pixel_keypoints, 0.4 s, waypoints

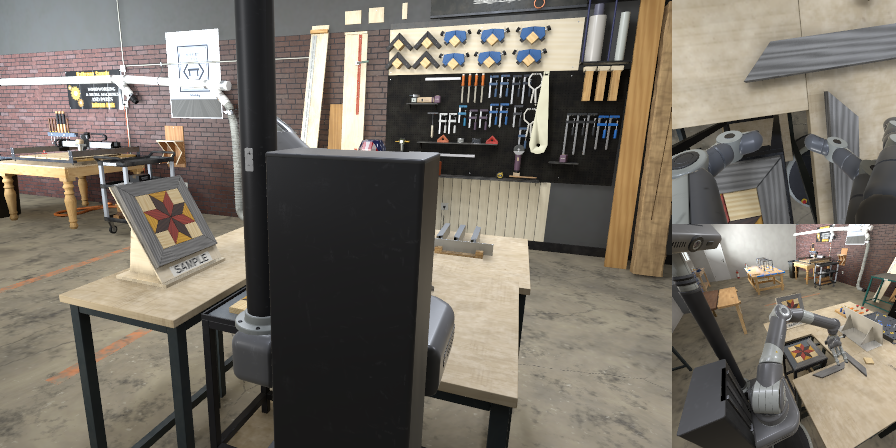R 49 157 1402, 14 93 35, 84 8 -54, 52, tips 0 -39 161, 30 124 157, 0 36 163, -30 125 157. Base. Camera 543, 1 -97 -24

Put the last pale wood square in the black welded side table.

R547511561544556564563563554t500500500i500500500m500500500r500500500 B500500500
